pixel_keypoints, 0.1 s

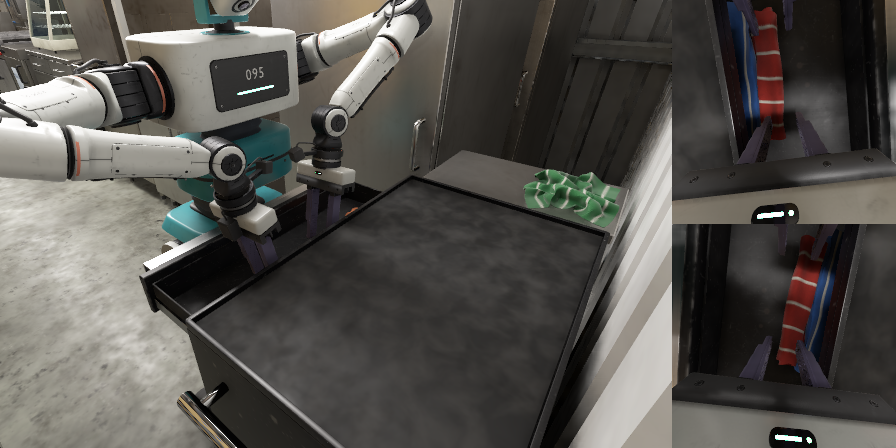R -141 95 748, 16 77 62, 78 29 -55, 44. L -36 28 860, -9 93 35, -79 -28 55, 44. Base. Camera 1382, 0 -85 -53

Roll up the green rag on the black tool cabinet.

R411477471417539476439557476 L488420475472490479493502479
